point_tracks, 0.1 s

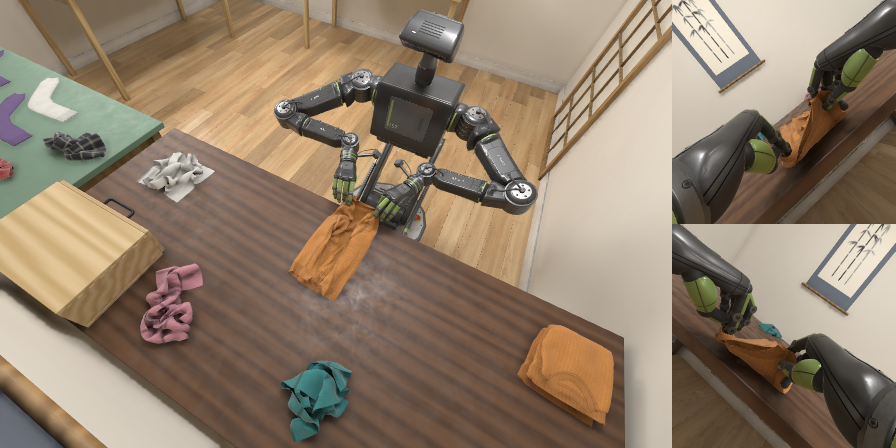R 41 -85 1070, -11 96 27, -7 26 -96, 0, tips 22 64 118, 22 77 125, 5 39 121, -13 57 121, -27 59 109. L 145 -35 1043, -54 75 38, 55 -2 84, 0, tips 8 -61 113, 20 -40 122, 4 -68 123, -13 -51 121, -28 -53 109. Base. Camera 886, 5 -56 -83
0: (350.5, 165.6, 1.038)
1: (346.4, 198.9, 1.080)
2: (346.3, 199.9, 1.060)
3: (0.022, 0.064, 0.118)
4: (0.022, 0.077, 0.125)
5: (0.005, 0.039, 0.121)
6: (-0.013, 0.057, 0.121)
7: (-0.027, 0.059, 0.109)
10: (397.7, 185.4, 0.998)
11: (377.7, 212.9, 1.052)
12: (375.2, 212.9, 1.035)
13: (0.008, -0.061, 0.113)
14: (0.020, -0.040, 0.122)
15: (0.004, -0.068, 0.123)
16: (-0.013, -0.051, 0.121)
17: (-0.028, -0.053, 0.109)
base: (0.000, 0.000, 0.000)

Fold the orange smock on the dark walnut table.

0: (349.2, 163.4, 1.015)
1: (345.3, 197.1, 1.061)
2: (345.1, 198.4, 1.042)
3: (0.021, 0.088, 0.101)
4: (0.021, 0.056, 0.120)
5: (0.005, 0.035, 0.119)
10: (397.6, 183.6, 0.977)
11: (377.7, 211.6, 1.034)
12: (375.0, 211.6, 1.018)
13: (0.018, -0.071, 0.106)
14: (0.017, -0.024, 0.112)
15: (0.004, -0.065, 0.122)
